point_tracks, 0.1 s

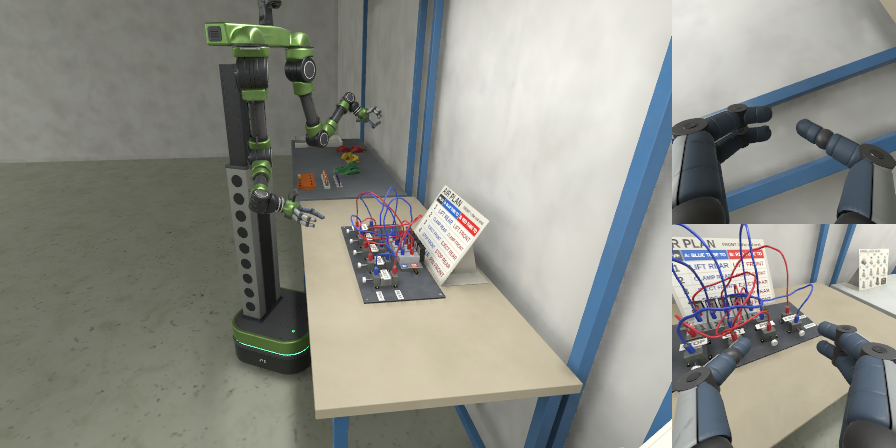R -77 -18 1503, 89 40 -22, -34 25 -91, 73, tips 0 -46 146, 12 44 146, -12 44 146. L 264 -611 2232, 85 35 -40, 8 66 74, 23, tips 0 21 130, 12 -20 130, -12 -20 131. Base. Camera 804, 0 -91 -40
0: (289.2, 206.6, 1.530)
1: (319.9, 215.6, 1.545)
2: (310.8, 221.3, 1.461)
3: (0.000, -0.046, 0.146)
4: (0.012, 0.044, 0.146)
5: (-0.012, 0.044, 0.146)
10: (362.2, 113.8, 2.280)
11: (380.0, 121.9, 2.249)
12: (380.1, 115.5, 2.216)
13: (0.000, 0.021, 0.130)
14: (0.012, -0.020, 0.130)
15: (-0.012, -0.020, 0.131)
base: (0.000, 0.000, 0.000)

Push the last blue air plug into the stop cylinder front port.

0: (288.0, 206.0, 1.525)
1: (318.6, 215.7, 1.540)
2: (309.1, 221.2, 1.456)
4: (0.012, 0.045, 0.146)
5: (-0.012, 0.045, 0.146)
10: (362.1, 113.8, 2.280)
11: (380.0, 121.9, 2.248)
12: (380.1, 115.4, 2.216)
13: (0.000, 0.022, 0.129)
